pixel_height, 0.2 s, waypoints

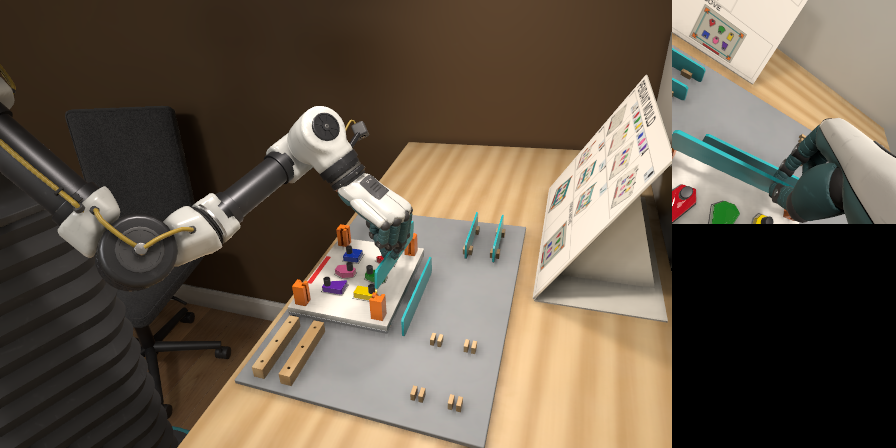R 42 452 696, 0 100 0, 86 0 -51, 0, tips 16 40 124, 17 53 125, 7 45 63, -10 43 56, -22 42 51. Base. Camera 559, -5 49 87, 99 10 0

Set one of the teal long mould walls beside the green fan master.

R388251105500497496500t502511496i502489496m500500500r500500500l501499500 B500500500
